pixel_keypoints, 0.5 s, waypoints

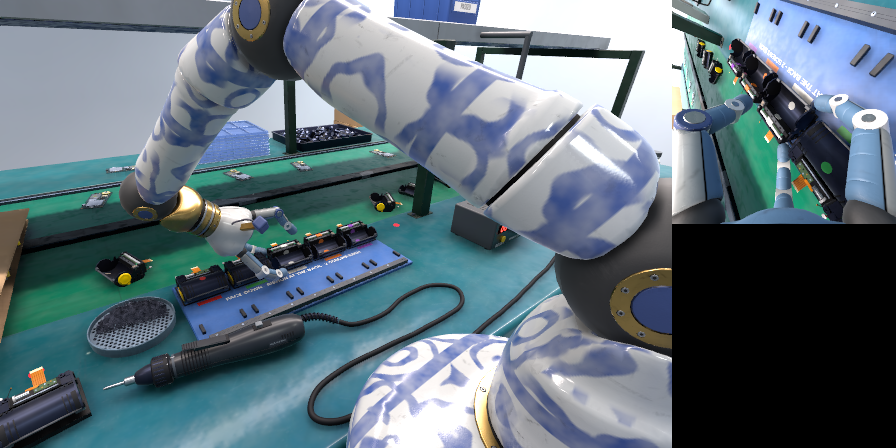R -113 52 690, 62 37 70, -53 85 2, 79, tips 0 -48 146, 41 23 146, -41 23 146. Base. Camera 399, 3 -90 -44

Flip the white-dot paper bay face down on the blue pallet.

R390506503453511503429568502t500508499i492495499m508495499 B500500500
